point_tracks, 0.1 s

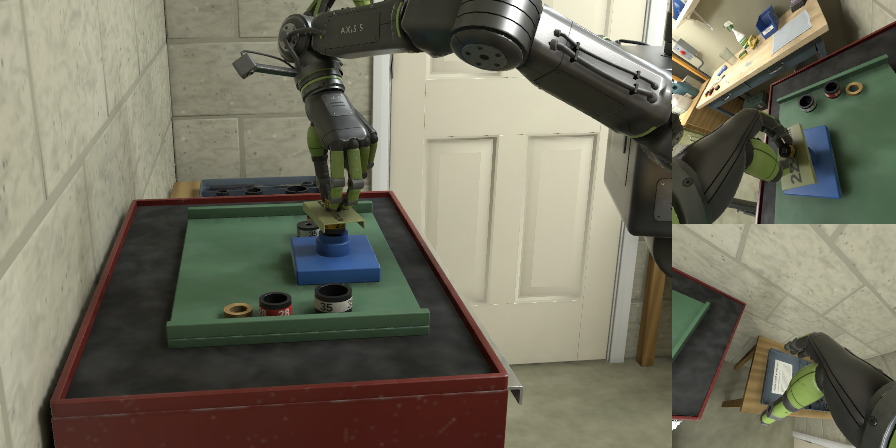R 11 -329 1468, 0 95 32, -99 -5 16, 96, tips 15 -12 123, 21 106 124, 4 106 125, -13 107 122, -28 104 102. L -4 -35 1103, 0 95 31, -47 -28 84, 20, tips 15 -29 124, 24 -63 125, 6 -65 125, -10 -42 58, -22 -41 53. Base. Camera 431, 0 -95 -32
0: (341.3, -33.3, 1.429)
1: (373.9, 37.9, 1.458)
2: (309.4, 37.0, 1.477)
3: (0.015, -0.012, 0.123)
4: (0.021, 0.106, 0.124)
5: (0.004, 0.106, 0.125)
6: (-0.013, 0.107, 0.122)
7: (-0.028, 0.104, 0.102)
10: (332.3, 107.1, 1.065)
11: (325.0, 192.8, 1.120)
12: (339.1, 200.3, 1.086)
13: (0.015, -0.029, 0.124)
14: (0.024, -0.063, 0.125)
15: (0.006, -0.065, 0.125)
16: (-0.010, -0.042, 0.058)
17: (-0.022, -0.041, 0.053)
base: (0.000, 0.000, 0.000)

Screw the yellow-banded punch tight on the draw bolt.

10: (332.5, 107.0, 1.065)
11: (326.4, 193.3, 1.116)
12: (338.1, 199.6, 1.089)
13: (0.015, -0.033, 0.125)
14: (0.024, -0.061, 0.126)
15: (0.006, -0.061, 0.126)
16: (-0.010, -0.041, 0.066)
17: (-0.021, -0.039, 0.060)
